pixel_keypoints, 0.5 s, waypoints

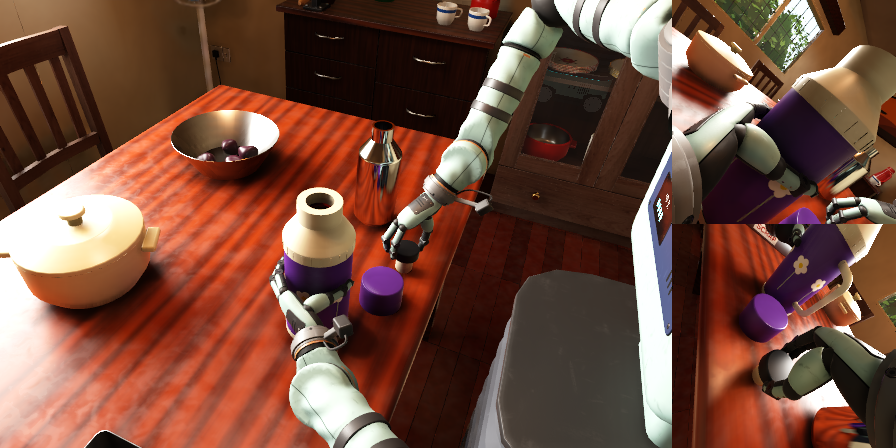R 138 48 944, -4 78 63, -94 19 -29, 43, tips 14 14 104, 17 71 107, 3 69 106. L -29 77 775, 42 -58 70, 91 29 -30, 81, tips 13 13 102, 19 -97 98, 4 -98 100. Base. Camera 674, 4 -78 -63

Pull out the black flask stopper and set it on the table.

R581450489590521493553534488t500489500i500511499m500509500 L443654499510588500453557500t498466504i499519505m500516502 B500500500
